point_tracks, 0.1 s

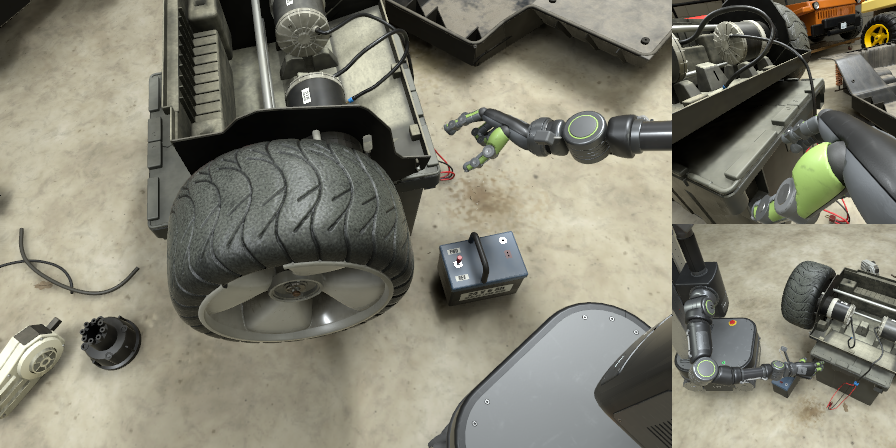R 230 -143 969, -72 49 49, -29 -86 43, 70, tips 16 7 113, 25 93 112, 7 94 114, -12 46 64, -26 44 58. Camera 1119, -10 -47 -88
0: (518.4, 105.9, 0.910)
1: (469.9, 164.8, 0.950)
2: (450.8, 126.0, 0.989)
3: (0.016, 0.007, 0.113)
4: (0.025, 0.093, 0.112)
5: (0.007, 0.094, 0.114)
6: (-0.012, 0.046, 0.064)
7: (-0.026, 0.044, 0.058)

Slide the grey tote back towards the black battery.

0: (521.9, 118.9, 0.927)
1: (469.1, 172.1, 0.962)
2: (454.4, 133.6, 1.005)
3: (0.017, 0.007, 0.113)
5: (0.007, 0.093, 0.114)
